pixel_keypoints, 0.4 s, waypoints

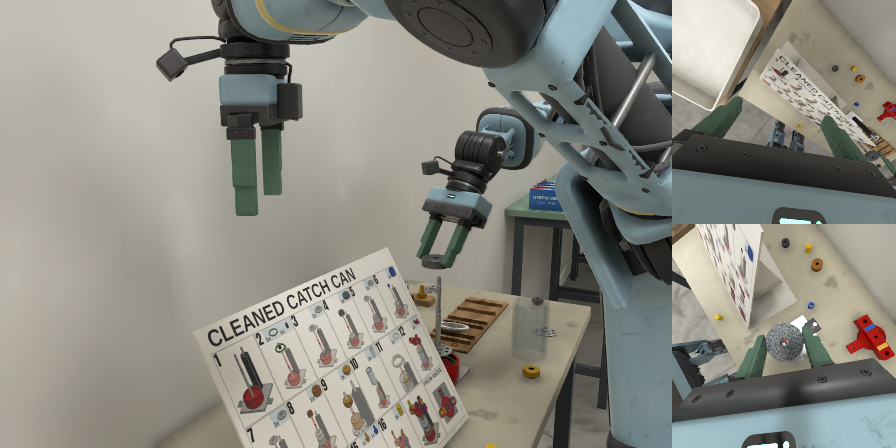R 175 57 1058, -41 90 -13, -62 -17 77, 48. L -80 -33 638, 1 98 22, 10 -22 97, 110. Base. Camera 515, -2 -98 -21

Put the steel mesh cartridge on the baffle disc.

R625533518614631520587617514 L419280500 B500500500
